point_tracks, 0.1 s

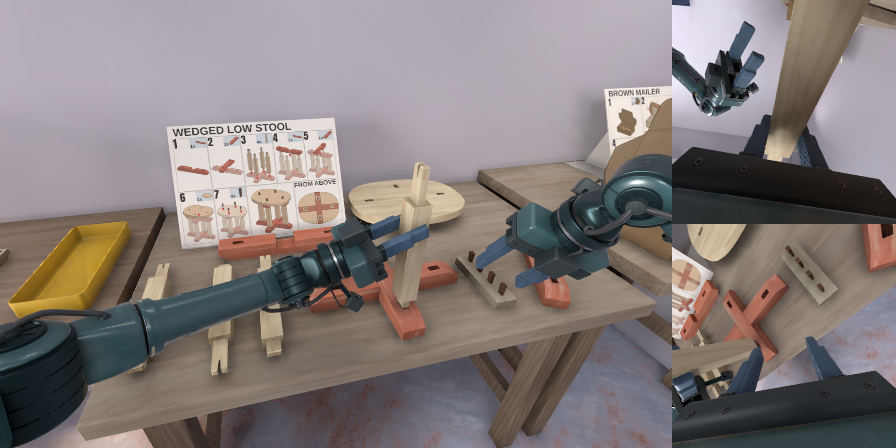R 260 71 502, -28 51 82, 90 44 3, 60. L 121 3 509, 91 -40 6, -28 -50 82, 36. Base. Camera 468, 0 -86 -51
0: (569.7, 231.3, 0.404)
1: (479.8, 257.8, 0.501)
2: (525.2, 280.0, 0.504)
10: (342.6, 256.1, 0.501)
11: (404.1, 216.1, 0.532)
12: (421.0, 234.1, 0.486)
base: (0.000, 0.000, 0.000)

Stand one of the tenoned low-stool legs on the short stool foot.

0: (569.9, 231.3, 0.404)
1: (479.9, 257.7, 0.501)
2: (525.3, 280.0, 0.504)
10: (342.1, 264.5, 0.509)
11: (407.6, 230.1, 0.525)
12: (413.6, 236.8, 0.508)
